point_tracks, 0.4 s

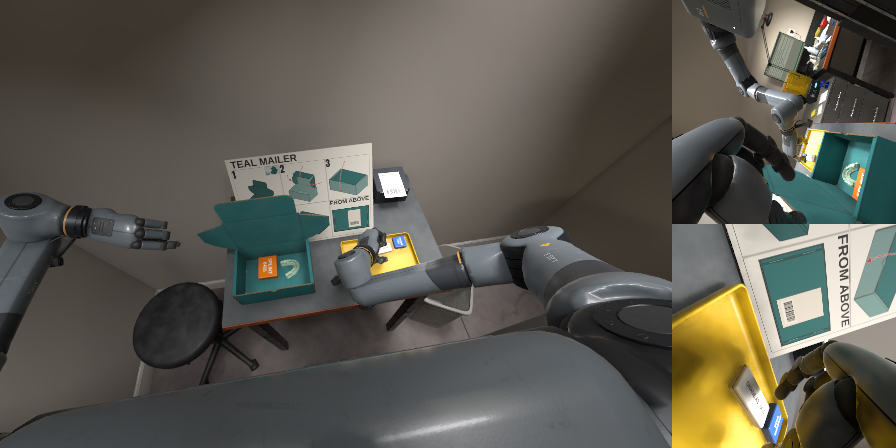R 141 80 791, 67 31 68, -13 -85 51, 26, tips 16 17 123, 26 76 124, 6 44 75, -13 40 66. L -391 35 595, 45 11 89, -88 -12 46, 17, tips 17 -23 123, 26 -69 125, 6 -44 75, -13 -40 67. Base. Head -9 57. Camera 1615, 0 -54 -84
0: (356.9, 238.6, 0.709)
1: (382.1, 255.7, 0.779)
2: (378.8, 242.2, 0.803)
3: (0.016, 0.017, 0.123)
4: (0.026, 0.076, 0.124)
5: (0.006, 0.044, 0.075)
6: (-0.013, 0.040, 0.066)
10: (102.5, 234.4, 0.488)
11: (162.6, 236.8, 0.603)
12: (171.8, 239.0, 0.587)
13: (0.017, -0.023, 0.123)
14: (0.026, -0.069, 0.125)
15: (0.006, -0.044, 0.075)
16: (-0.013, -0.040, 0.067)
base: (0.000, 0.000, 0.000)
head: (-0.152, 1.000)

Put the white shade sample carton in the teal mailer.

0: (355.8, 235.6, 0.713)
1: (380.3, 251.5, 0.787)
2: (377.2, 237.8, 0.808)
4: (0.026, 0.076, 0.125)
6: (-0.013, 0.041, 0.066)
10: (102.6, 234.3, 0.489)
11: (162.6, 236.7, 0.604)
12: (171.8, 239.0, 0.587)
14: (0.025, -0.069, 0.125)
15: (0.006, -0.044, 0.076)
16: (-0.013, -0.040, 0.066)
head: (-0.150, 0.999)
